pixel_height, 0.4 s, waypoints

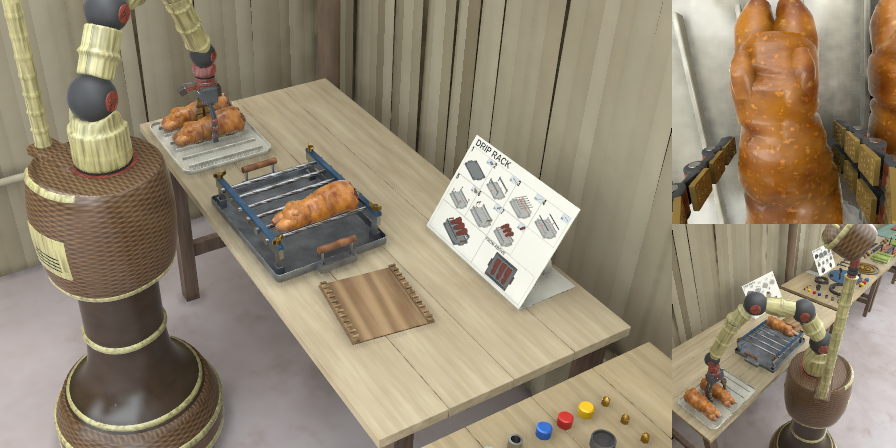R -423 1429 2521, 0 100 -1, -43 1 90, 98. Base. Camera 1462, 0 58 81, 100 0 0

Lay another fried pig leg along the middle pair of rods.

R209130033500500500473 B500500500
